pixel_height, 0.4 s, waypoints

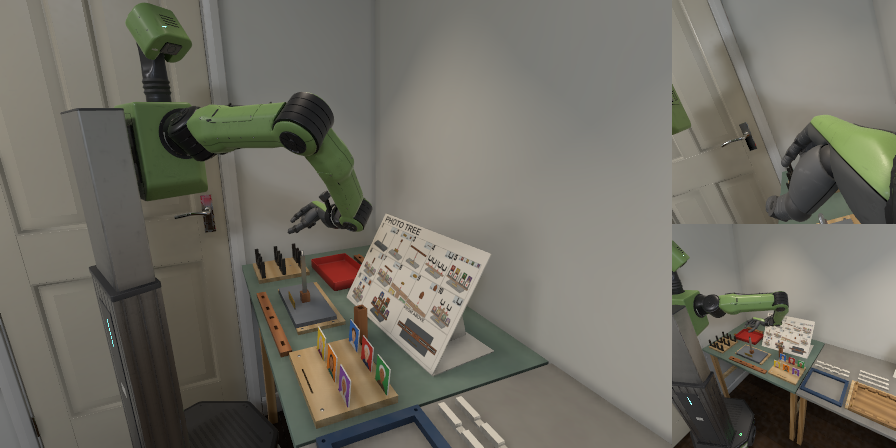R -129 279 972, -85 50 16, 3 -26 96, 25, tips 15 19 124, 16 75 126, 6 43 74, -10 40 66. Base. Camera 558, -1 28 96, 100 3 0

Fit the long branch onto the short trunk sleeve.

R279230267517530534501t500500500i500500500m500499501r500500500
